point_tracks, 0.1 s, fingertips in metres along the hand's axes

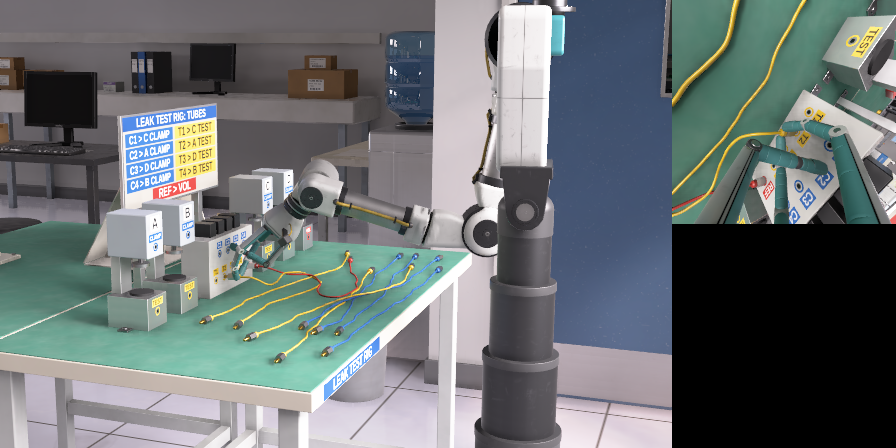R -215 113 2236, -61 70 37, -71 -69 14, 36, tips 0 53 154, 10 -2 197, -10 0 198. Base. Camera 562, 0 -98 -18
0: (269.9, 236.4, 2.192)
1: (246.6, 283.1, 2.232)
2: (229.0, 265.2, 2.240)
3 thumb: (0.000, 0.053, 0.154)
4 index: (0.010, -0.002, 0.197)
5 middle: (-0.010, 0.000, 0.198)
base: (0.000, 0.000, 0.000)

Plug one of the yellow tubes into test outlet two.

0: (267.6, 236.7, 2.189)
1: (242.1, 281.3, 2.230)
2: (229.0, 268.1, 2.236)
4 index: (0.004, 0.002, 0.196)
5 middle: (-0.003, 0.002, 0.196)
